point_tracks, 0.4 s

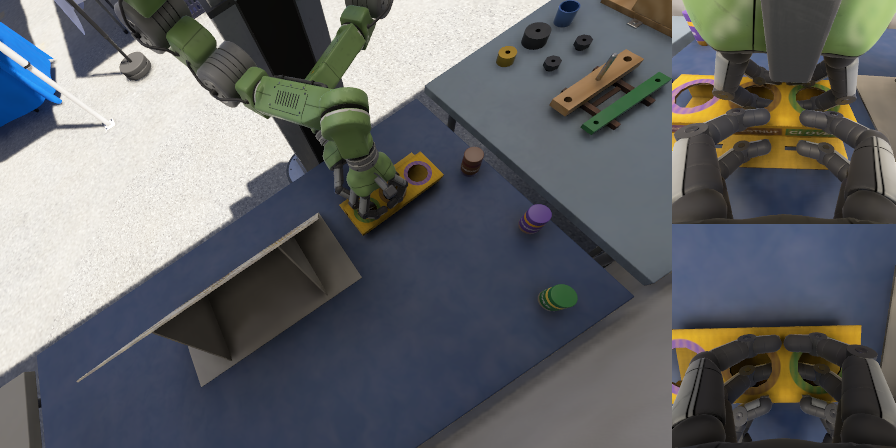R 107 -40 682, 37 53 76, -81 59 -2, 2, tips 18 -10 127, 18 8 126, -18 17 133, -18 -17 133. L 81 -74 703, 59 81 6, -81 59 -4, 27, tips 18 22 131, 18 -21 131, -18 -21 131, -18 21 130. Base. Camera 655, -23 -36 -90
0: (367.3, 169.6, 0.591)
1: (386.7, 202.4, 0.683)
2: (379.0, 208.0, 0.682)
3: (0.018, -0.010, 0.127)
4: (0.018, 0.008, 0.126)
5: (-0.018, 0.017, 0.133)
6: (-0.018, -0.017, 0.133)
10: (339.8, 148.5, 0.696)
11: (362.0, 197.1, 0.702)
12: (378.4, 185.2, 0.704)
13: (0.018, 0.022, 0.131)
14: (0.018, -0.021, 0.131)
15: (-0.018, -0.021, 0.131)
16: (-0.018, 0.021, 0.130)
base: (0.000, 0.000, 0.000)

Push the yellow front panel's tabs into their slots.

0: (367.6, 170.8, 0.594)
1: (388.0, 201.8, 0.686)
2: (377.0, 209.7, 0.686)
3: (0.018, -0.013, 0.130)
4: (0.018, 0.014, 0.130)
5: (-0.018, 0.014, 0.131)
6: (-0.018, -0.013, 0.130)
10: (339.9, 148.2, 0.698)
11: (362.4, 196.4, 0.705)
12: (378.0, 185.0, 0.707)
13: (0.019, 0.021, 0.130)
15: (-0.018, -0.022, 0.131)
